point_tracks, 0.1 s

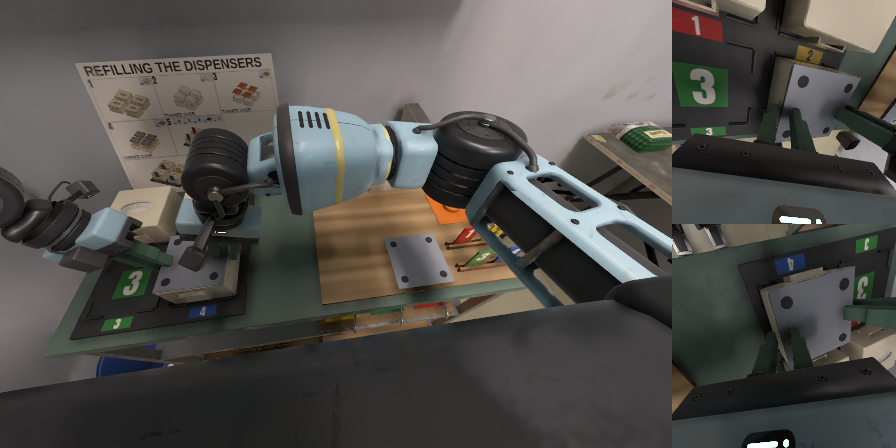R -210 54 424, -34 58 74, -93 -9 -36, 20. L -326 70 412, 37 49 79, 92 -32 -23, 18. Base. Head -8 55. Camera 1302, 0 -57 -82
0: (221.7, 212.7, 0.335)
1: (235.4, 252.0, 0.431)
2: (212.3, 251.1, 0.417)
10: (73.7, 230.8, 0.317)
11: (165.6, 257.9, 0.408)
12: (150.4, 263.7, 0.416)
base: (0.000, 0.000, 0.000)
head: (-0.138, 0.958)

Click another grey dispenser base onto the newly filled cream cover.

0: (223.7, 215.8, 0.341)
1: (236.7, 253.9, 0.437)
2: (214.0, 253.1, 0.423)
10: (78.3, 233.7, 0.324)
11: (167.7, 259.8, 0.414)
12: (152.8, 265.4, 0.423)
